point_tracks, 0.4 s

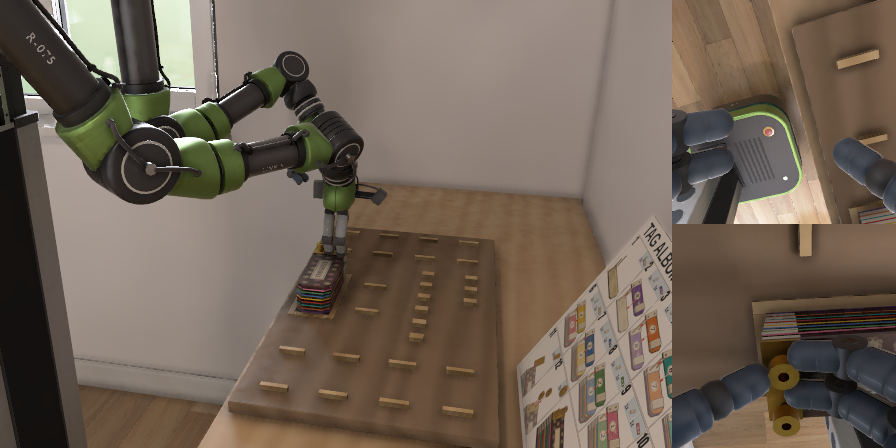R 3 50 1234, -2 94 35, -16 34 -93, 7, tips 0 -15 129, 12 11 130, -12 7 130. L -43 -84 1427, -1 93 37, 84 21 -51, 53, tips 0 36 133, 12 -35 134, -12 -35 134. Base. Camera 583, 1 -93 -37
0: (338.5, 187.9, 1.193)
1: (337.9, 247.6, 1.247)
2: (335.6, 253.2, 1.222)
3: (0.000, -0.015, 0.129)
4: (0.012, 0.011, 0.130)
5: (-0.012, 0.007, 0.130)
10: (314.5, 127.8, 1.382)
11: (329.0, 186.5, 1.408)
12: (300.5, 180.2, 1.445)
13: (0.000, 0.036, 0.133)
14: (0.012, -0.035, 0.134)
15: (-0.012, -0.035, 0.134)
base: (0.000, 0.000, 0.000)

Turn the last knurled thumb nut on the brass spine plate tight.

0: (338.4, 187.3, 1.193)
1: (339.6, 245.6, 1.253)
2: (335.1, 253.1, 1.221)
3: (0.000, -0.016, 0.129)
4: (0.012, 0.016, 0.131)
5: (-0.012, 0.017, 0.131)
10: (314.8, 127.9, 1.383)
11: (329.2, 186.6, 1.408)
12: (300.8, 180.3, 1.446)
